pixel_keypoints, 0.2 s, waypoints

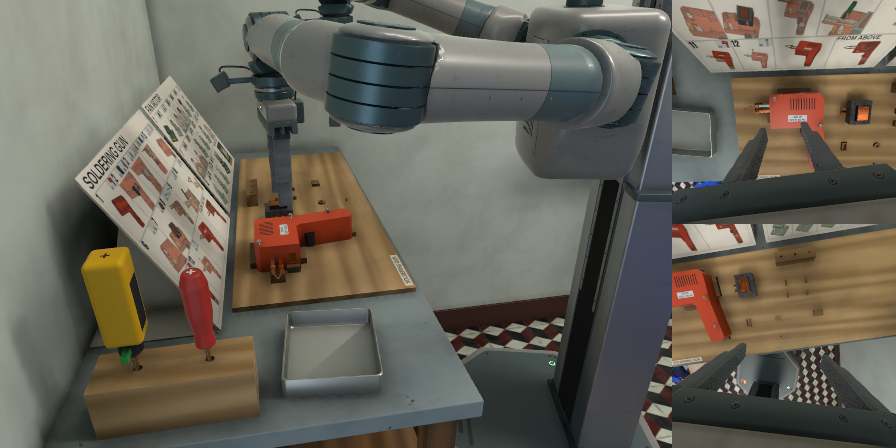R 7 -248 1123, 3 90 43, 13 -43 89, 128. L -96 -57 886, 3 91 42, -27 -40 88, 58. Base. Camera 475, -3 -90 -43

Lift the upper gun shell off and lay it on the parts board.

R500251500498346500506323500 L459366577459447571467469577 B500500500
